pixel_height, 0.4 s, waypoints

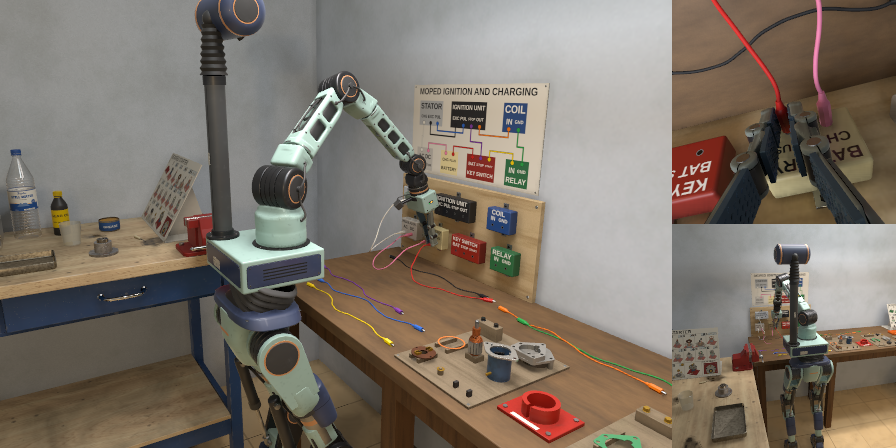R 324 492 1704, 28 95 16, -51 0 86, 11. Base. Camera 599, 0 25 97, 100 0 0

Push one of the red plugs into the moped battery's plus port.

R432238107501500499495
